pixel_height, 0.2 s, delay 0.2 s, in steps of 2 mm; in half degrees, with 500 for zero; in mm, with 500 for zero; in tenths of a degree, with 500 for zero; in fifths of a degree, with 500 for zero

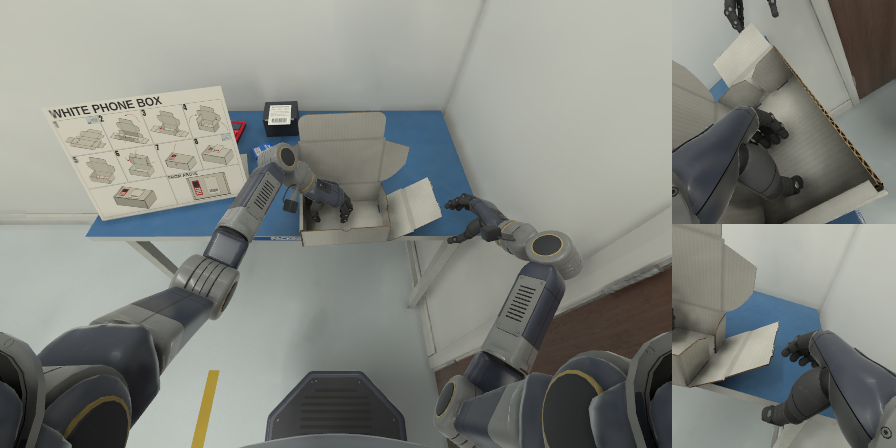R 289 559 394, -40 87 29, 10 -28 96, 76, tips 15 3 125, 21 93 126, 4 94 126, -12 94 121, -28 95 107. L -16 627 458, 0 100 1, -100 0 -5, 55, tips 15 -12 125, 21 -82 125, 4 -82 125, -13 -82 121, -28 -84 109. Base. Head 0 55. Camera 1445, 0 82 57, 100 0 0

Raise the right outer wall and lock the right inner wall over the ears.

R444224437482499505502t500498500i500499500m500499500r500500500l500500500 L329220404499500501503t501502500i500499500m501499500r500500500l500500500
